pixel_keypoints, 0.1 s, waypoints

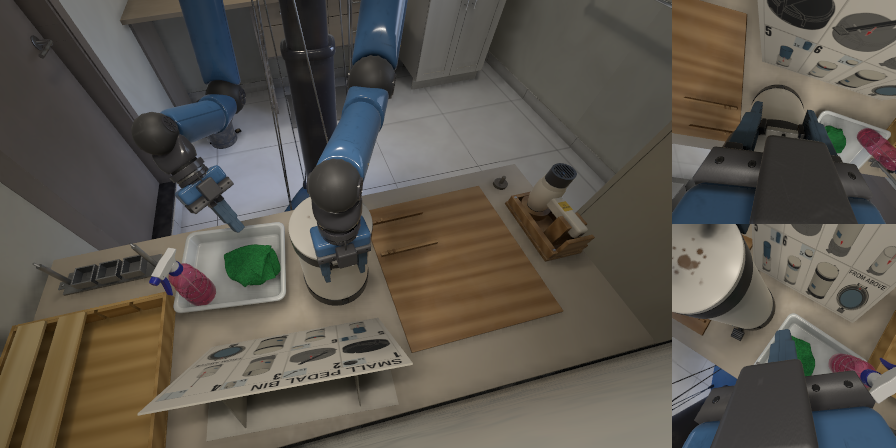R -212 4 642, 51 75 43, -63 66 -41, 0. L 15 88 594, 7 63 77, -96 25 -11, 59. Base. Camera 1560, -5 -56 -83

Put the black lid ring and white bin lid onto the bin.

R361432499405494502396507498 L505515497491576500525562498 B500500500
